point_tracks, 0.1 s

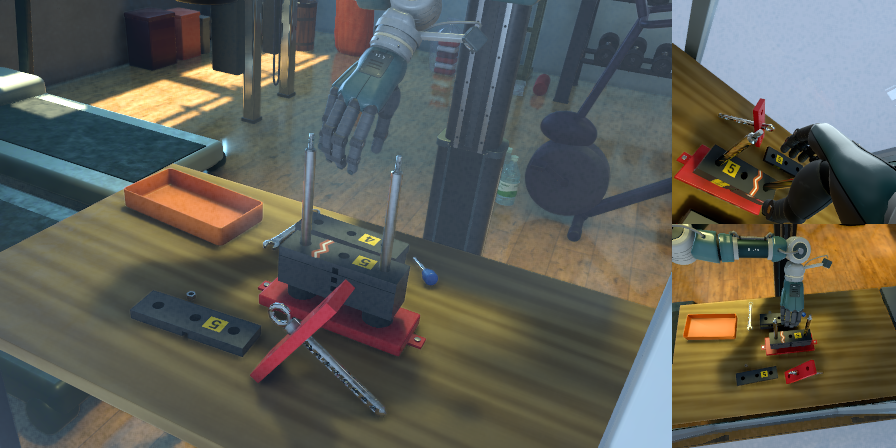R 38 -98 841, -15 83 53, -50 39 -77, 66, tips 15 6 125, 21 87 126, 4 87 125, -13 88 121, -27 89 109. Base. Camera 1395, 7 -87 -49
0: (379.2, 68.4, 0.777)
1: (376.5, 143.2, 0.874)
2: (347.3, 162.2, 0.808)
3: (0.015, 0.006, 0.125)
4: (0.021, 0.087, 0.126)
5: (0.004, 0.087, 0.125)
6: (-0.013, 0.088, 0.121)
7: (-0.027, 0.089, 0.109)
base: (0.000, 0.000, 0.000)

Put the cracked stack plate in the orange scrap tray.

0: (368.8, 70.2, 0.764)
1: (367.4, 146.0, 0.861)
2: (337.0, 165.5, 0.795)
